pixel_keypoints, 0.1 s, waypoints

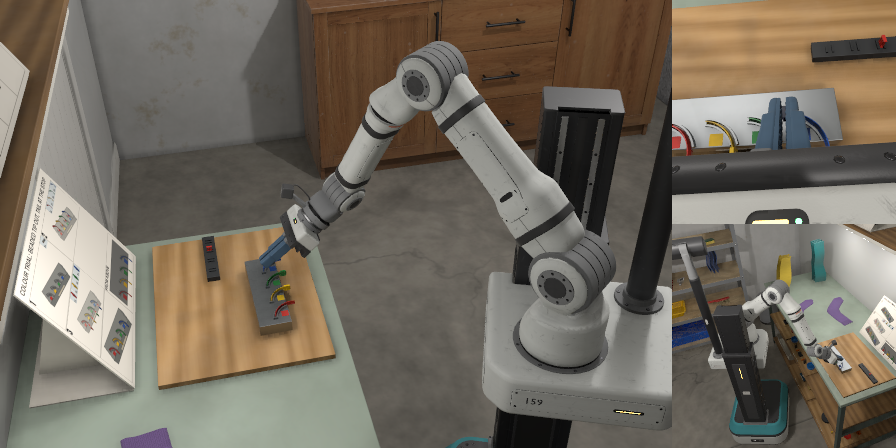R -146 75 1674, -73 65 23, -24 -55 80, 4. Base. Camera 1877, -4 -82 -57

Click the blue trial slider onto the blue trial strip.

R468503502427561503426555500 B499500500
